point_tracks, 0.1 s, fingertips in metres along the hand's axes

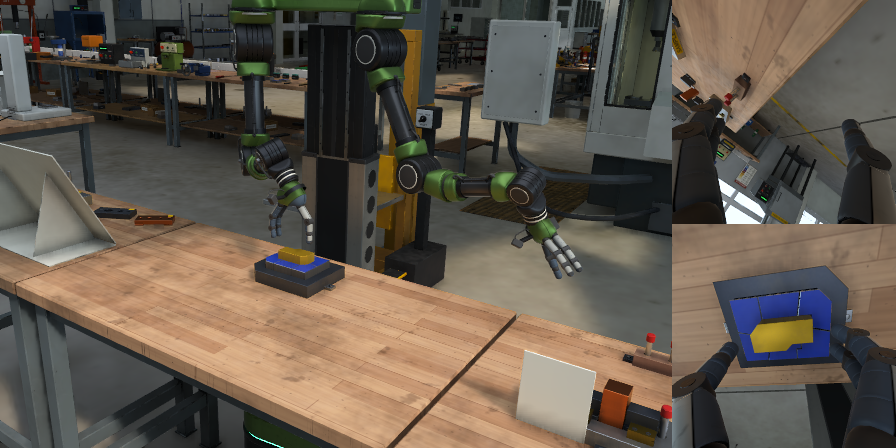R -123 31 1777, -1 97 24, -80 -14 58, 103, tips 0 -61 146, 12 59 146, -12 59 147. L 569 117 1571, 44 88 -19, 10 16 98, 126, tips 0 75 145, 12 -74 147, -12 -74 147. Base. Camera 1621, 2 -95 -32
0: (290.6, 192.1, 1.749)
1: (308.1, 237.6, 1.742)
2: (274.8, 230.8, 1.813)
3 thumb: (0.000, -0.061, 0.146)
4 index: (0.012, 0.059, 0.146)
5 middle: (-0.012, 0.059, 0.147)
10: (539.9, 227.6, 1.593)
11: (556.7, 272.6, 1.643)
12: (572.0, 267.5, 1.499)
13 thumb: (0.000, 0.075, 0.145)
14 index: (0.012, -0.074, 0.147)
15 middle: (-0.012, -0.074, 0.147)
base: (0.000, 0.000, 0.000)

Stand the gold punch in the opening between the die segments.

0: (274.9, 179.0, 1.759)
1: (292.2, 222.3, 1.726)
2: (262.1, 221.8, 1.808)
10: (539.9, 227.5, 1.594)
11: (556.6, 272.5, 1.643)
12: (572.0, 267.3, 1.499)
